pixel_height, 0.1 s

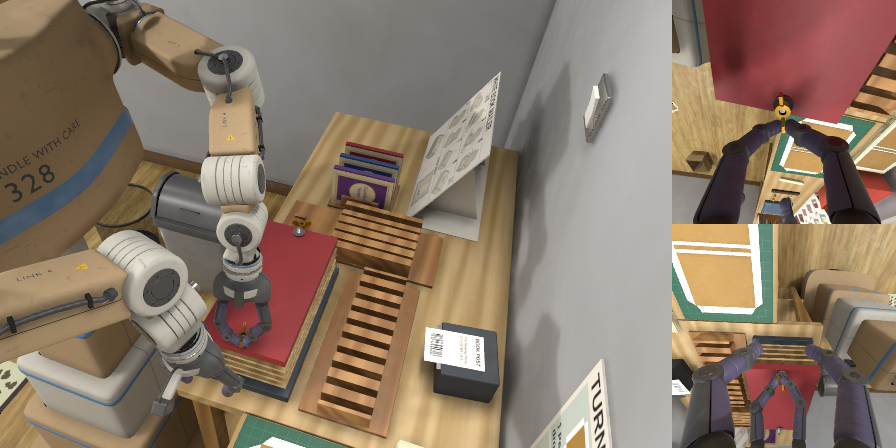R -151 714 381, 4 99 16, -96 0 29, 49, tips 0 -33 146, 0 33 147. L -114 755 487, -4 98 -21, 100 4 -3, 0, tips 0 7 146, 0 -8 146. Base. Camera 914, 4 69 72, 100 -6 0

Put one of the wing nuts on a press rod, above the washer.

R205382200500500500501t500500500i500500500 L241338159t500491496i500514494
